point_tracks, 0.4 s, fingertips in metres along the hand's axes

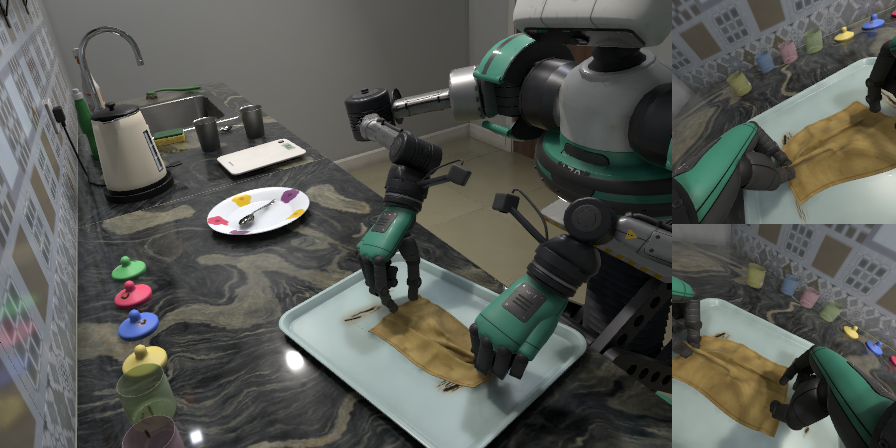R 99 113 801, 26 93 27, -79 37 -49, 14, tips 15 26 124, 15 65 125, 6 44 74, -10 40 66, -21 39 59. L 195 179 685, -2 77 64, 80 -38 47, 0, tips 16 -38 126, 16 -53 126, 6 -44 68, -10 -41 60, -21 -40 54. Camera 521, -13 -87 -47
0: (381.4, 224.3, 0.769)
1: (408.6, 293.0, 0.810)
2: (392.2, 302.8, 0.793)
3 thumb: (0.015, 0.026, 0.124)
4 index: (0.015, 0.065, 0.125)
5 middle: (0.006, 0.044, 0.074)
6 ring: (-0.010, 0.040, 0.066)
7 little: (-0.021, 0.039, 0.059)
10: (506.5, 298.8, 0.608)
11: (490.8, 357.5, 0.690)
12: (480.6, 365.3, 0.680)
13 thumb: (0.016, -0.038, 0.126)
14 index: (0.016, -0.053, 0.126)
15 middle: (0.006, -0.044, 0.068)
16 ring: (-0.010, -0.041, 0.060)
17 little: (-0.021, -0.040, 0.054)

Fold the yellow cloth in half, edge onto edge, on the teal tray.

0: (381.4, 224.6, 0.770)
1: (408.3, 293.5, 0.809)
2: (392.7, 302.8, 0.794)
3 thumb: (0.015, 0.027, 0.123)
4 index: (0.015, 0.066, 0.125)
5 middle: (0.006, 0.044, 0.075)
7 little: (-0.021, 0.039, 0.060)
10: (506.4, 299.3, 0.608)
11: (490.7, 358.0, 0.690)
12: (480.5, 365.8, 0.681)
13 thumb: (0.016, -0.047, 0.123)
14 index: (0.017, -0.046, 0.124)
15 middle: (0.006, -0.044, 0.067)
16 ring: (-0.010, -0.042, 0.060)
